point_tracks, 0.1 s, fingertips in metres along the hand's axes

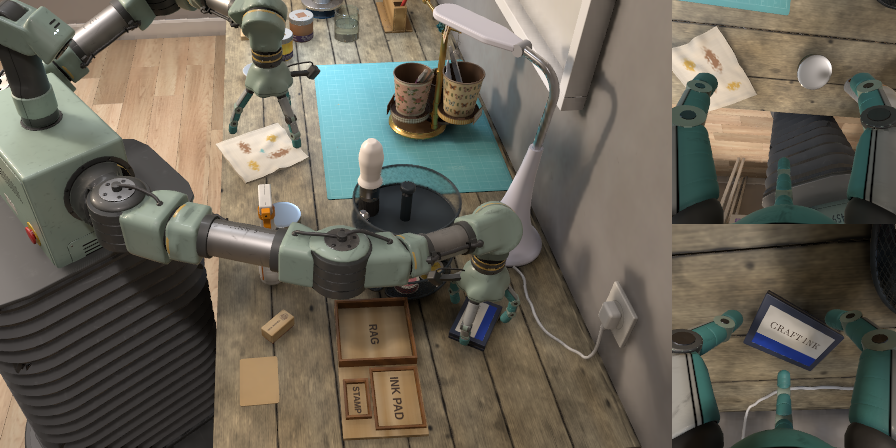R 265 178 1299, 0 73 69, 47 -61 64, 98, tips 0 -57 146, 49 28 147, -49 28 147. L -134 -210 1434, -1 72 69, 65 53 -54, 142, tips 0 82 147, 71 -41 147, -71 -41 147. Base. Camera 1065, 0 -72 -69
0: (483.9, 273.7, 1.216)
1: (463.5, 338.4, 1.261)
2: (484.3, 295.5, 1.336)
3 thumb: (0.000, -0.057, 0.146)
4 index: (0.049, 0.028, 0.147)
5 middle: (-0.049, 0.028, 0.147)
10: (267.6, 73.1, 1.351)
11: (295.2, 140.7, 1.390)
12: (248.7, 106.3, 1.478)
13 thumb: (0.000, 0.082, 0.147)
14 index: (0.071, -0.041, 0.147)
15 middle: (-0.071, -0.041, 0.147)
base: (0.000, 0.000, 0.000)

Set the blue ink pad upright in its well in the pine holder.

0: (482.6, 280.2, 1.228)
1: (462.4, 344.1, 1.273)
2: (483.0, 300.9, 1.348)
3 thumb: (0.000, -0.056, 0.147)
4 index: (0.050, 0.028, 0.147)
5 middle: (-0.050, 0.028, 0.147)
10: (267.5, 73.0, 1.351)
11: (295.1, 140.7, 1.390)
12: (248.6, 106.3, 1.478)
